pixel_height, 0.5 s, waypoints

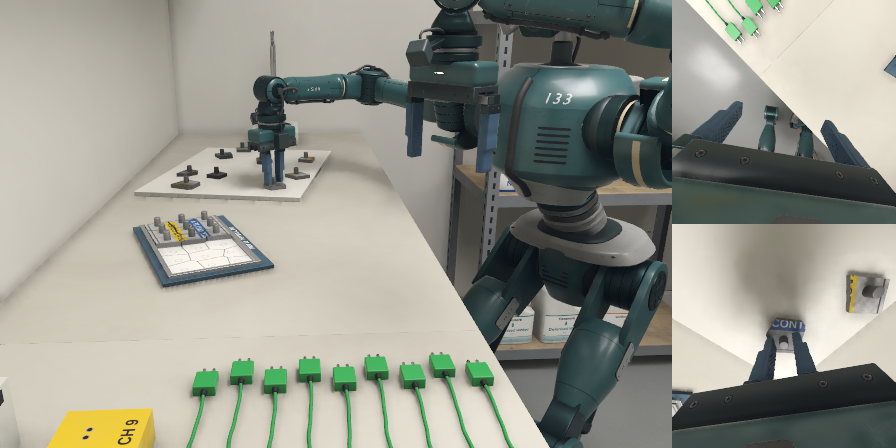R -149 354 1420, 1 100 1, 70 -1 72, 24. L 147 165 789, 0 100 0, -62 0 78, 110. Base. Camera 391, 0 31 95, 100 0 0

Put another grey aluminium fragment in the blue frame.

R273177036500501500476 L446154226 B500500500
